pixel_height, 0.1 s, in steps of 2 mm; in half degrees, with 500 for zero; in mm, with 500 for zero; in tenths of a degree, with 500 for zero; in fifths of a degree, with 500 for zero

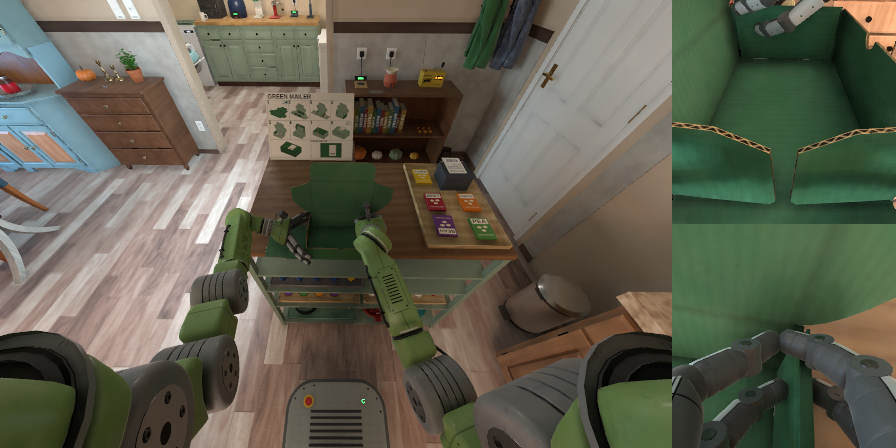R 120 609 519, 12 58 80, 97 -24 4, 0, tips 18 -9 146, 18 4 146, -18 19 147, -18 -4 146. L -76 644 479, 95 31 -1, -1 1 -100, 126, tips 18 97 130, 18 -97 132, -18 -97 132, -18 98 131. Base. Head 0 50. Camera 1578, 0 77 64, 100 0 0

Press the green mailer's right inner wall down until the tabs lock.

R369221484502500503500t500502499i500496498m500494498r500503499 L314235467t500490509i500512508m500512508r500488508 E500500
